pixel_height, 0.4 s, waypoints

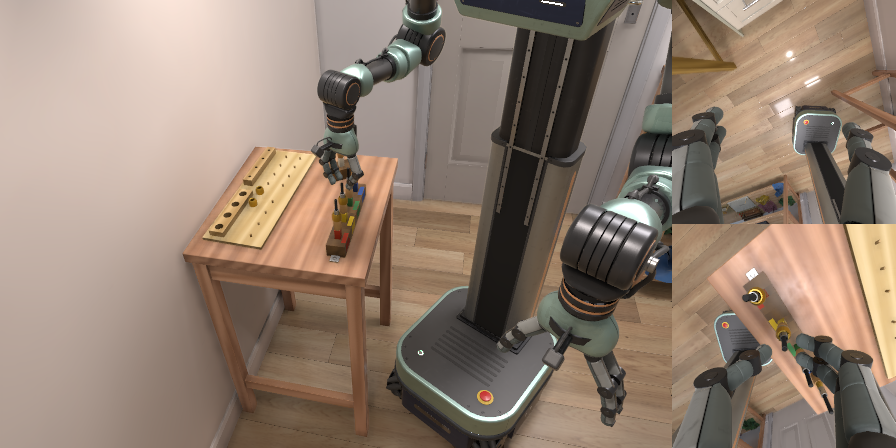R -26 690 974, -3 100 2, -72 -4 69, 26, tips 0 -22 145, 12 21 146, -12 21 146. L 257 597 374, 0 100 0, -72 0 69, 126, tips 0 75 145, 12 -74 147, -12 -74 147. Base. Camera 850, -4 65 76, 100 6 0

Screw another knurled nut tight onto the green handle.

R319169176500446498501t500500500i500500500m500499500 L555374253 B500500500
